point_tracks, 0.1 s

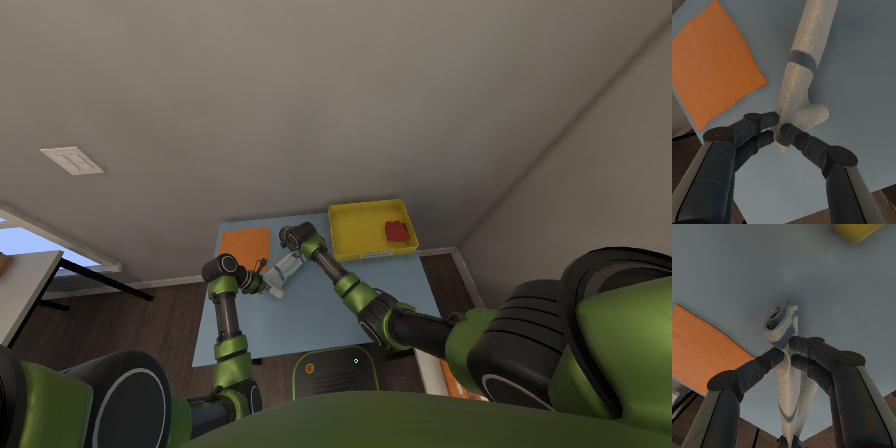R -178 111 935, -7 51 86, 77 57 -27, 5, tips 0 -8 144, 12 13 145, -12 14 146. L -286 222 861, -5 24 97, 85 52 -9, 2, tips 0 4 143, 12 -14 146, -12 -16 146. Base. Head -8 56. Camera 1779, 0 -56 -83
0: (289.5, 236.4, 0.832)
1: (290.4, 247.8, 0.939)
2: (294.6, 251.3, 0.932)
3: (0.000, -0.008, 0.144)
4: (0.012, 0.013, 0.145)
5: (-0.012, 0.014, 0.146)
10: (250.6, 281.0, 0.745)
11: (262.9, 282.3, 0.860)
12: (258.2, 279.2, 0.862)
13: (0.000, 0.004, 0.143)
14: (0.012, -0.014, 0.146)
15: (-0.012, -0.016, 0.146)
base: (0.000, 0.000, 0.000)
head: (-0.138, 0.978)

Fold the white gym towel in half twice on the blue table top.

0: (289.7, 236.5, 0.832)
1: (290.9, 248.2, 0.938)
2: (294.4, 251.1, 0.933)
3: (0.000, 0.002, 0.140)
4: (0.012, 0.007, 0.143)
5: (-0.012, 0.005, 0.143)
10: (250.7, 281.3, 0.745)
11: (262.8, 282.4, 0.860)
12: (258.5, 279.6, 0.862)
13: (0.000, -0.002, 0.140)
14: (0.012, -0.006, 0.143)
15: (-0.012, -0.009, 0.143)
